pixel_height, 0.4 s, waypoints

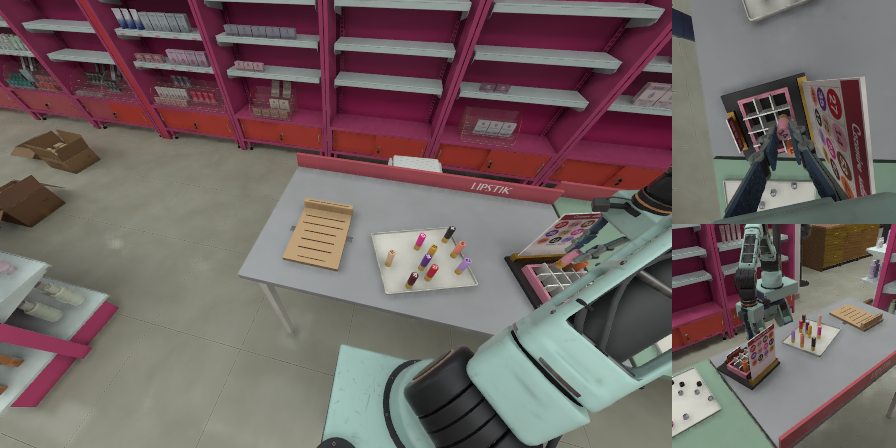R 655 521 331, 1 100 0, -6 0 100, 19. Base. Camera 672, 0 77 64, 100 0 0

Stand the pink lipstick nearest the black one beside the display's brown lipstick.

R567259111500500500481 B500500500
